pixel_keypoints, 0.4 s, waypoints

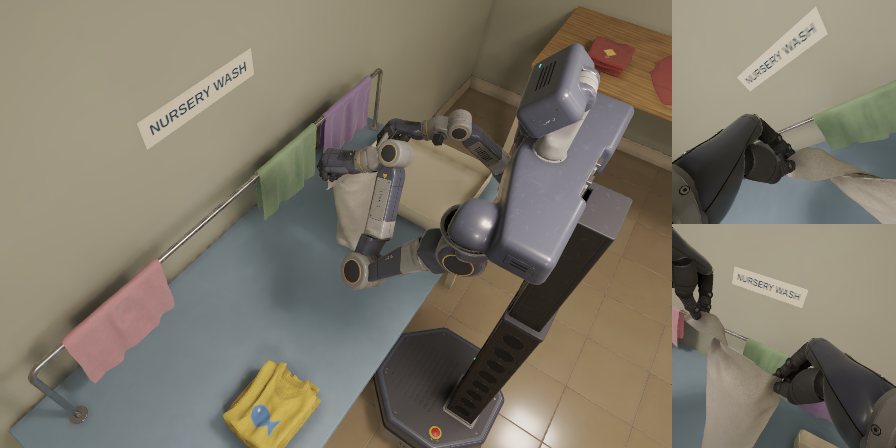R 134 -221 1445, -59 59 55, -75 -66 -10, 0, tips 15 38 125, 25 48 125, 4 47 126, -10 43 56, -22 42 51. L -21 -131 1316, -32 46 83, 89 44 10, 0, tips 15 -35 125, 24 -49 125, 8 -49 126, -10 -43 56, -22 -42 51. Base. Camera 2218, 3 -61 -79

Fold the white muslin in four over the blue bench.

R572341493550389497542380493t502521492i495491496m501492495r500500500l500500500 L510399499502443497494439498t502477492i497509495m497511494r500500500l500500500 B500500500
